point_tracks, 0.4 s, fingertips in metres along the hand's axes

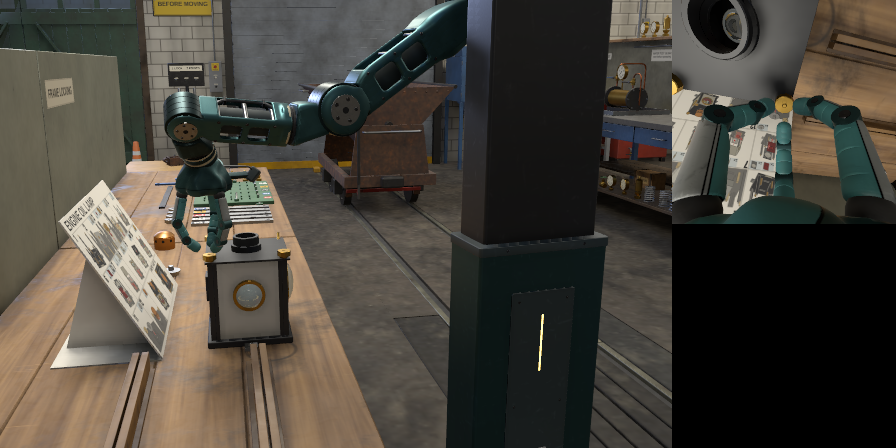R -233 34 1219, 1 97 23, -16 23 -96, 24, tips 0 -20 152, 17 10 152, -18 10 152. Base. Camera 517, -1 -97 -23
0: (202.6, 176.4, 1.192)
1: (210.5, 238.8, 1.240)
2: (202.1, 245.0, 1.198)
3 thumb: (0.000, -0.020, 0.152)
4 index: (0.017, 0.010, 0.152)
5 middle: (-0.018, 0.010, 0.152)
base: (0.000, 0.000, 0.000)

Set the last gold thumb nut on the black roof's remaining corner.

0: (202.7, 171.8, 1.189)
1: (210.2, 233.8, 1.242)
2: (203.6, 241.1, 1.192)
3 thumb: (0.000, -0.024, 0.152)
4 index: (0.021, 0.012, 0.152)
5 middle: (-0.021, 0.012, 0.153)
